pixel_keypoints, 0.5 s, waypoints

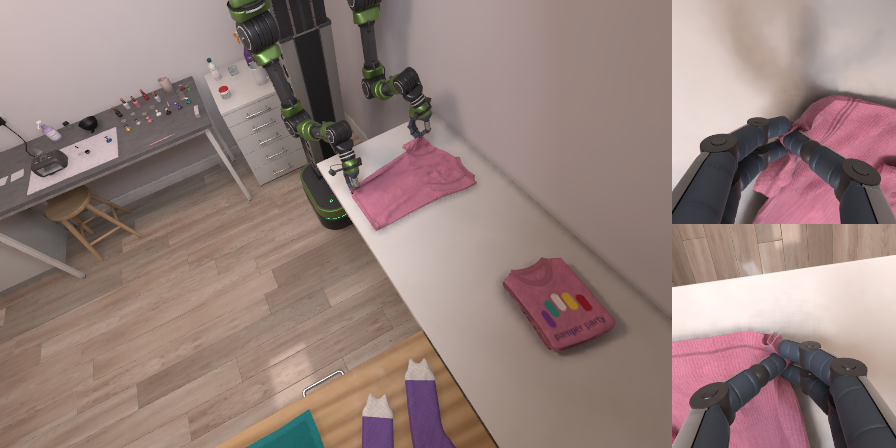R 70 -158 1258, 14 53 83, -40 -74 54, 0, tips 0 -7 144, 12 4 147, -12 3 147. L 349 -382 1306, 15 53 83, 78 46 -43, 0, tips 0 8 144, 12 -3 146, -12 -3 147. Base. Camera 1009, -15 -53 -83

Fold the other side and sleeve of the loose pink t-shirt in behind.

R514412491519447489516439495t500532478i500474484m500474483 L589333469589371471584368471t500470479i500525485m500528483 B500500500
